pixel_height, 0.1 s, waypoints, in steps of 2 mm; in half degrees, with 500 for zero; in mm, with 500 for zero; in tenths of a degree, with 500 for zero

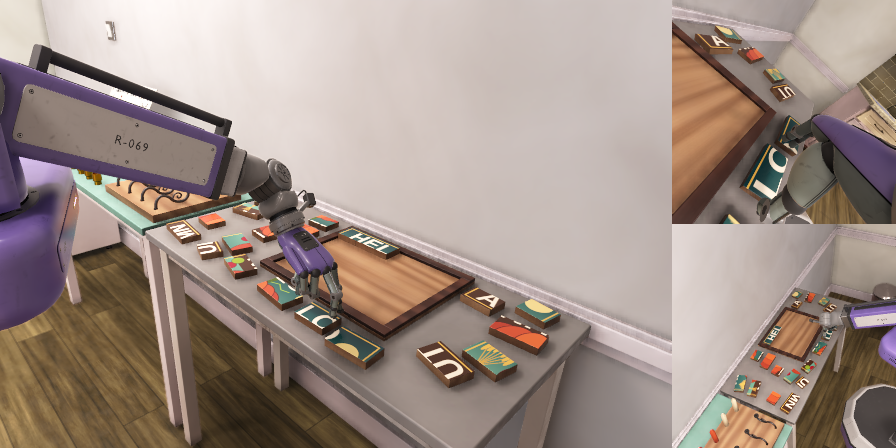R -23 477 755, 1 100 0, 72 -1 -70, 82, tips 15 -1 122, 24 96 121, 6 97 123, -8 31 78, -18 32 70. Base. Camera 1258, 1 40 92, 100 -2 0

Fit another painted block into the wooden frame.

R317308379500500500501t500501500i500499500m500499500r499500499l501500501
